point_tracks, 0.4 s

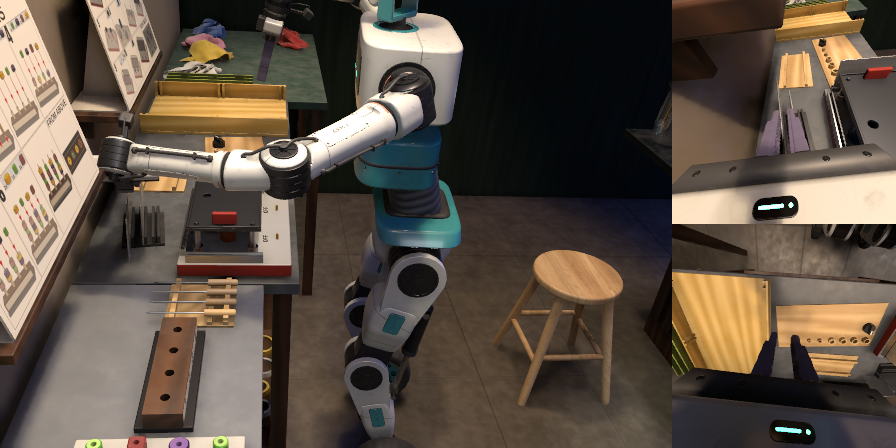R -209 -424 1857, -27 83 49, 0 51 -86, 26. L -442 -93 1409, -22 10 97, 97 -5 22, 13. Base. Camera 806, 7 -86 -51
0: (270.9, 32.6, 1.798)
1: (262.0, 71.1, 1.877)
2: (260.5, 76.2, 1.838)
10: (124.1, 169.8, 1.292)
11: (137.6, 179.6, 1.412)
12: (121.4, 180.2, 1.405)
base: (0.000, 0.000, 0.000)

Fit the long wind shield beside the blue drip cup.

0: (270.6, 32.7, 1.798)
1: (261.8, 71.2, 1.876)
2: (260.3, 76.3, 1.837)
10: (120.3, 168.4, 1.303)
11: (133.3, 179.5, 1.423)
12: (117.3, 180.3, 1.415)
